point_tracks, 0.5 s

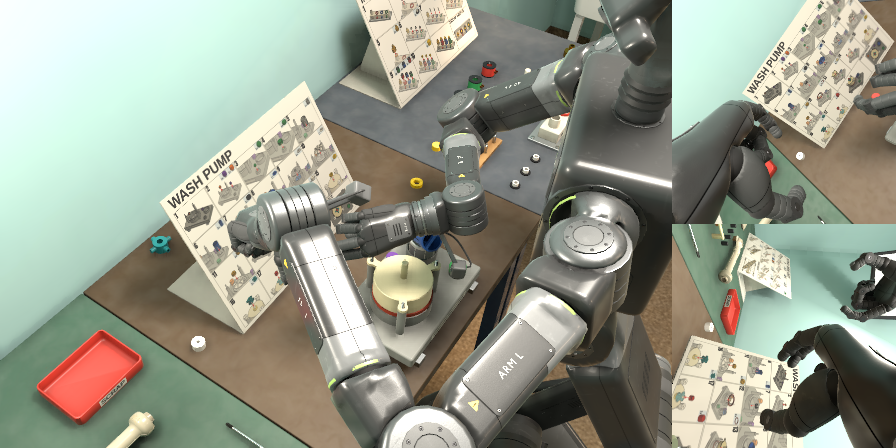R 5 30 1222, -76 4 65, -61 32 -73, 60, tips 15 9 125, 24 84 126, 7 84 125, -10 40 66, -22 40 59. L -90 53 1032, -1 69 73, 49 64 -59, 41, tips 15 -8 117, 15 -85 118, 6 -43 74, -10 -40 66, -21 -39 59. Base. Camera 1927, 1 -69 -72
0: (394.5, 238.5, 1.144)
1: (351.5, 233.0, 1.251)
2: (323.4, 248.8, 1.193)
3: (0.015, 0.009, 0.125)
4: (0.024, 0.084, 0.126)
5: (0.007, 0.084, 0.125)
6: (-0.010, 0.040, 0.066)
7: (-0.022, 0.040, 0.059)
10: (268.1, 201.0, 0.945)
11: (282.5, 274.0, 1.014)
12: (263.9, 246.0, 1.050)
13: (0.015, -0.008, 0.117)
14: (0.015, -0.085, 0.118)
15: (0.006, -0.043, 0.074)
16: (-0.010, -0.040, 0.066)
17: (-0.021, -0.039, 0.059)
base: (0.000, 0.000, 0.000)

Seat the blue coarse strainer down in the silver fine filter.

0: (394.2, 240.4, 1.144)
1: (351.7, 233.0, 1.251)
2: (322.9, 248.8, 1.194)
3: (0.015, 0.009, 0.124)
4: (0.024, 0.085, 0.125)
7: (-0.021, 0.039, 0.059)
10: (268.6, 200.2, 0.946)
11: (283.0, 273.3, 1.015)
12: (264.3, 245.3, 1.051)
14: (0.015, -0.086, 0.118)
15: (0.006, -0.044, 0.073)
